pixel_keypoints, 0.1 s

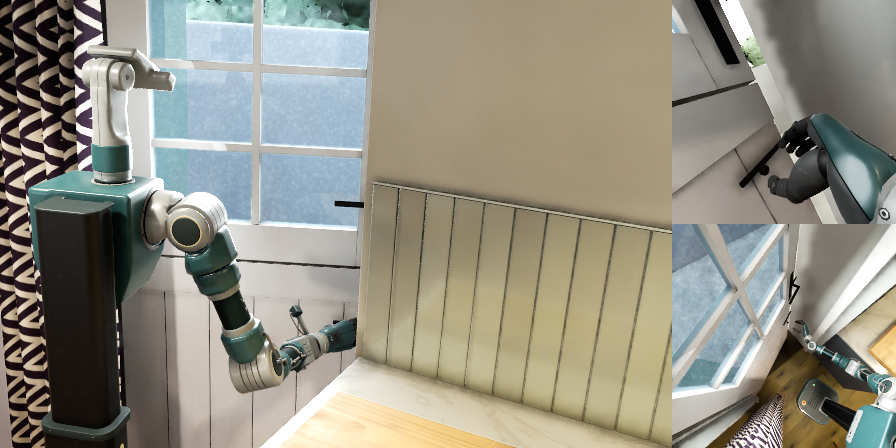R 18 289 1976, 9 4 99, 95 -29 -8, 41, tips 14 19 124, 21 75 125, 4 75 125, -12 76 122, -28 77 109. Camera 1689, 4 -95 -29

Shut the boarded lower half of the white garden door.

R504660507495657507518647507t500500500i500500500m500500499r500500500l500500500
